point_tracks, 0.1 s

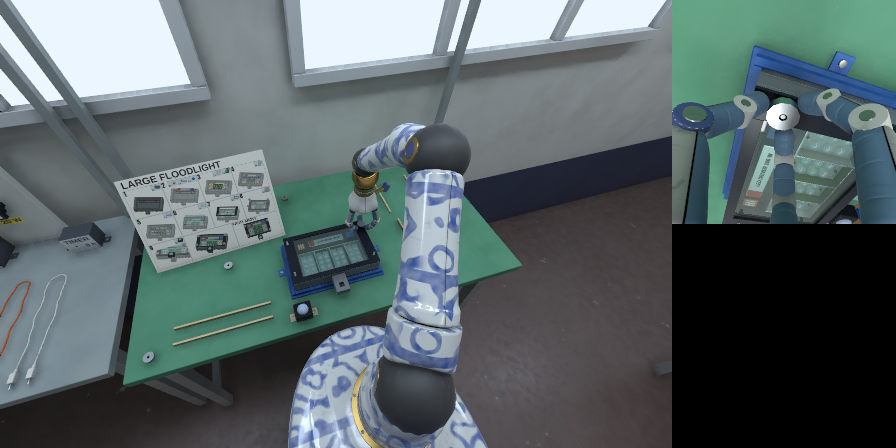R 82 -1 941, 1 64 77, 9 76 -64, 28, tips 0 -22 146, 19 11 147, -19 11 146. Base. Camera 1606, 0 -64 -77
0: (362.2, 196.8, 0.849)
1: (358.9, 217.3, 0.956)
2: (361.0, 228.4, 0.925)
3: (0.000, -0.022, 0.146)
4: (0.019, 0.011, 0.147)
5: (-0.019, 0.011, 0.146)
base: (0.000, 0.000, 0.000)

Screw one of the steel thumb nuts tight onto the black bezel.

0: (362.8, 197.1, 0.850)
1: (357.6, 218.7, 0.954)
2: (362.8, 227.3, 0.930)
3: (0.000, -0.018, 0.146)
4: (0.014, 0.008, 0.147)
5: (-0.015, 0.009, 0.146)
